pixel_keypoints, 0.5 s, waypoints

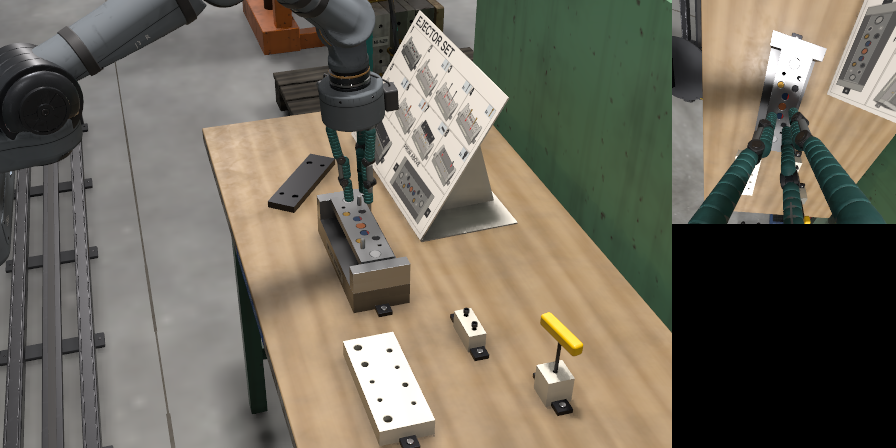R 40 -54 1526, 9 82 56, 30 -56 77, 23. Base. Camera 966, -2 -83 -56

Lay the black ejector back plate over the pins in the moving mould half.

R517355500519460500526440500 B500525500
